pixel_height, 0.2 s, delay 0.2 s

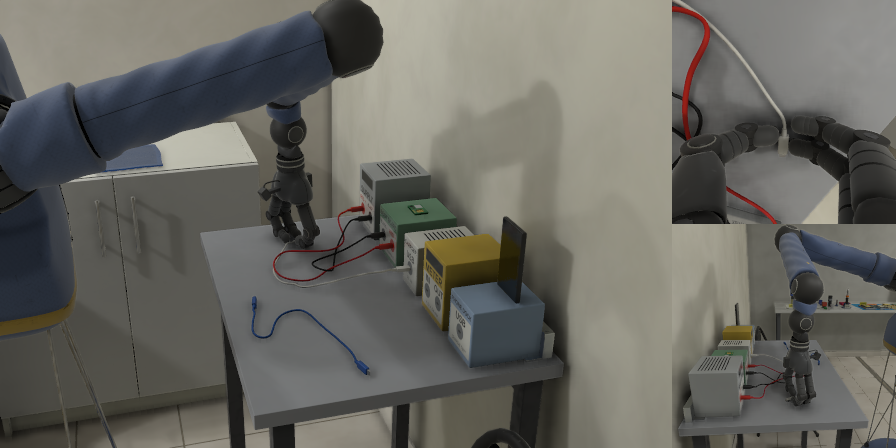R -91 776 1635, 4 100 3, -60 0 80, 12, tips 0 -17 158, 15 17 159, -15 16 160. Camera 778, 0 41 91, 100 0 0

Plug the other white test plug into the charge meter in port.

R295242001500500500498t500499500i500494501m500500500
